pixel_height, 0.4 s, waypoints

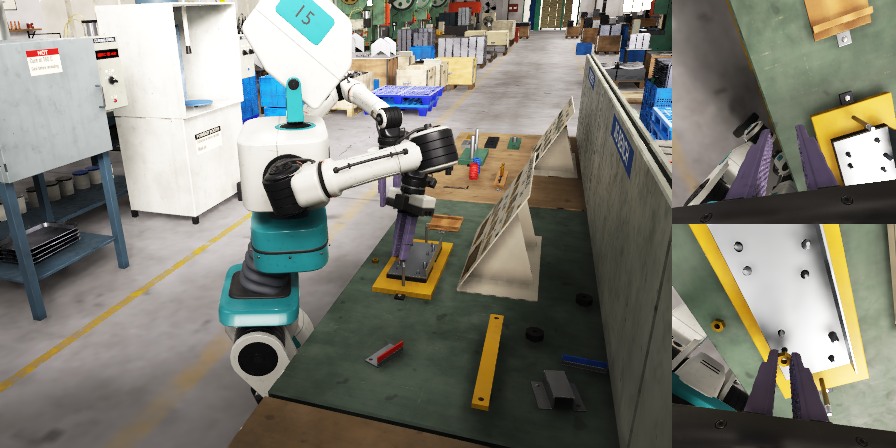R 149 605 1329, -20 97 -16, 64 0 -77, 16. L 145 551 1581, 0 100 0, 86 0 -50, 32. Base. Camera 668, -1 36 93, 100 3 0

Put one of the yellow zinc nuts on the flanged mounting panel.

R399257052500500500484 L389202117 B500500500
